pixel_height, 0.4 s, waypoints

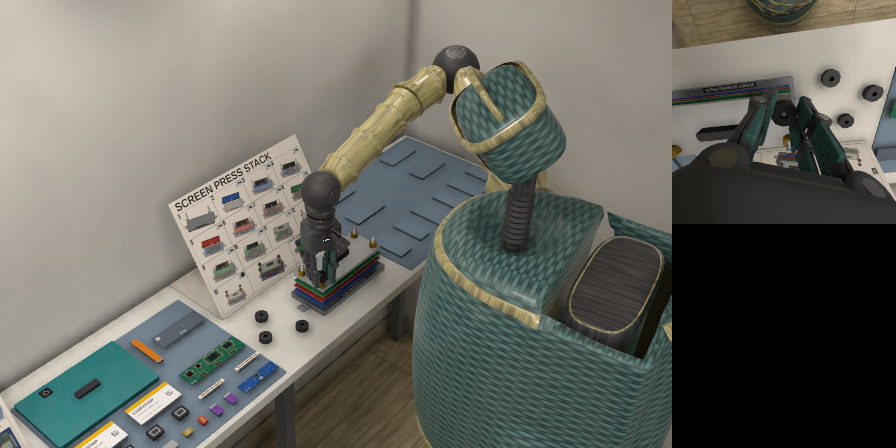R -24 1203 1439, 0 100 0, -90 0 -44, 27. Base. Camera 1306, 1 59 81, 100 -1 0

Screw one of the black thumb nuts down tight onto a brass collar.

R320272103502594499489 B500500500
